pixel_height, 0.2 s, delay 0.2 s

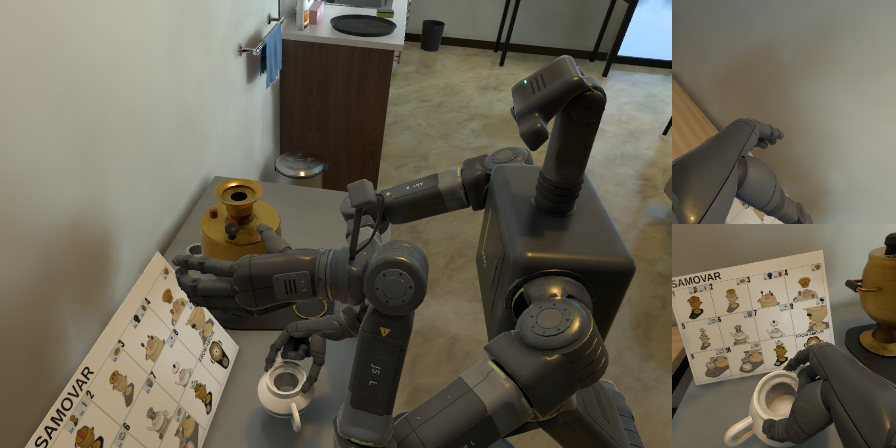R -42 775 567, -36 72 -60, -85 0 52, 44, tips 15 8 125, 15 88 126, 7 45 63, -10 42 56, -22 42 51. L -116 407 485, -65 24 72, 74 0 67, 96, tips 15 12 123, 21 -106 124, 4 -106 125, -13 -107 122, -28 -104 102. Base. Camera 921, 4 60 80, 100 -6 0

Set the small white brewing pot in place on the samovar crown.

R299365178500463500485t503527496i502473497m500500500r500500500l501500501 L225246515500500500500 B500500500
